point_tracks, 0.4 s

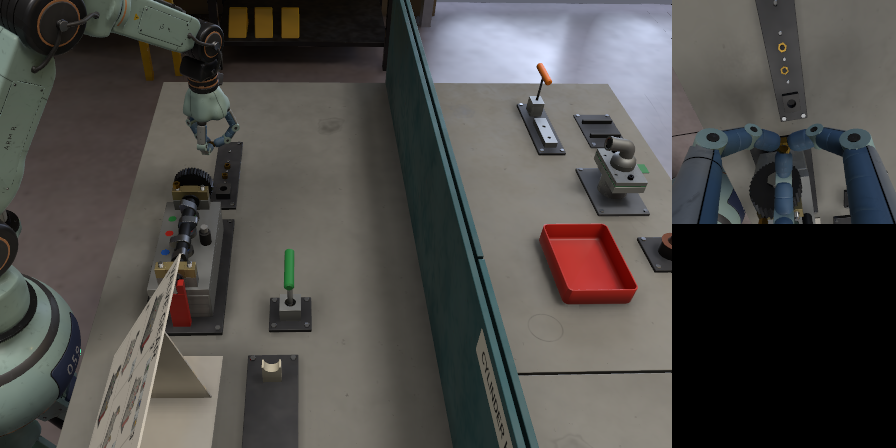R -267 -165 1396, -3 73 68, 79 44 -43, 10, tips 0 -13 132, 11 7 132, -11 6 132. Base. Camera 977, 3 -73 -68
0: (204.5, 98.0, 1.314)
1: (205.7, 143.4, 1.403)
2: (215.6, 148.8, 1.390)
3: (0.000, -0.013, 0.132)
4: (0.011, 0.007, 0.132)
5: (-0.011, 0.006, 0.132)
base: (0.000, 0.000, 0.000)

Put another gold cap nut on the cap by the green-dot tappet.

0: (195.3, 113.3, 1.227)
1: (197.8, 162.5, 1.311)
2: (206.2, 165.4, 1.305)
3: (0.000, -0.012, 0.131)
4: (0.009, 0.004, 0.130)
5: (-0.009, 0.005, 0.130)
